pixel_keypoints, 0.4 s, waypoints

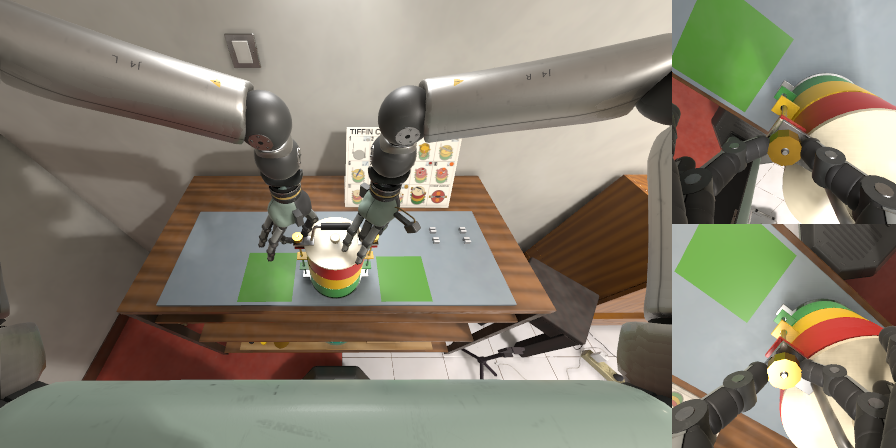R 95 27 570, 0 62 78, -73 53 -43, 21, tips 0 -20 145, 23 78 145, 0 19 146, -23 79 145. L -98 29 568, 0 61 79, 86 -41 32, 21, tips 0 21 145, 23 -83 143, 0 -18 146, -23 -78 145. Base. Head 0 52. Camera 698, 0 -61 -79

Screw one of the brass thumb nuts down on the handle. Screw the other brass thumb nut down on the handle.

R545465499540504507532524492t500498500i500502499m500501500r500501499 L452467498467508506453525490t500501500i500500500m500499500r500498500 B500500500 E501500
